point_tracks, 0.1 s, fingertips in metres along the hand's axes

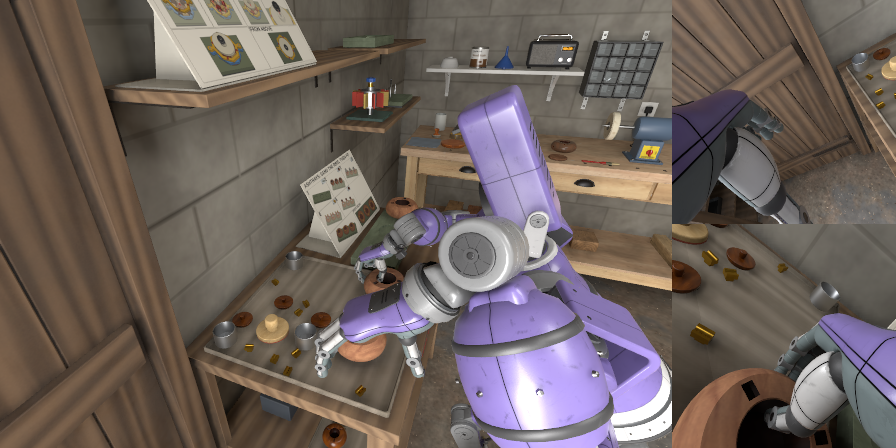R 107 173 1132, 2 88 48, -93 -17 34, 29, tips 15 23 124, 24 67 125, 7 68 125, -10 40 60. L 47 180 477, 2 87 49, 98 9 -20, 96, tips 15 12 123, 21 -106 124, 4 -106 125, -13 -107 122. Base. Camera 1592, -2 -87 -49
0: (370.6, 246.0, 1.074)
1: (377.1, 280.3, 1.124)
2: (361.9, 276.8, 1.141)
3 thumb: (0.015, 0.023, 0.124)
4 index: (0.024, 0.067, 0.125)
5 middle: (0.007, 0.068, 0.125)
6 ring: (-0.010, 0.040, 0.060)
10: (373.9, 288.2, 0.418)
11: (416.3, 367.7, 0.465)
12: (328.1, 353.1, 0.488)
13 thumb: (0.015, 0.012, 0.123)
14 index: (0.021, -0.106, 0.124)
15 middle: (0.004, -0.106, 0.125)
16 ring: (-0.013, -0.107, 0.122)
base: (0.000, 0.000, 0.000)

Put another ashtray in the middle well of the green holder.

0: (370.6, 244.3, 1.072)
1: (374.9, 278.3, 1.123)
2: (364.2, 275.8, 1.135)
3 thumb: (0.018, 0.052, 0.115)
4 index: (0.022, 0.053, 0.121)
5 middle: (0.006, 0.054, 0.120)
6 ring: (-0.010, 0.041, 0.057)
10: (374.0, 288.3, 0.418)
11: (416.3, 367.7, 0.465)
12: (328.2, 353.2, 0.488)
